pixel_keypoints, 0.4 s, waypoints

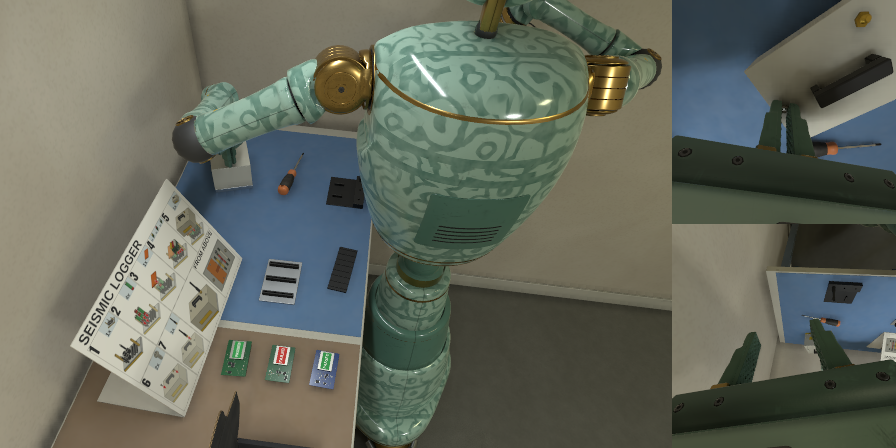R 352 -436 1268, -51 38 77, 1 90 -44, 58. L -301 -179 1379, -4 65 76, 51 -64 57, 8. Base. Camera 1040, 5 -66 -75

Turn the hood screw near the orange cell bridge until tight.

R668203500 L389355500397403497391407502 B500500500
